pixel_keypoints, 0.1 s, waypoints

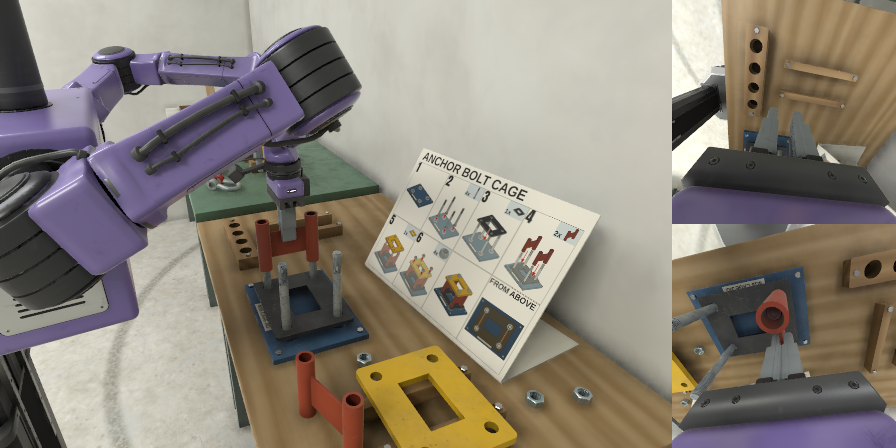R -96 18 877, 1 90 43, -37 -40 84, 4. L -169 -142 1060, 1 90 43, 93 -17 33, 20. Base. Camera 538, -1 -90 -43

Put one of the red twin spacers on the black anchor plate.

R448456519453541521451535515 L426336499438409500421412500 B500500500
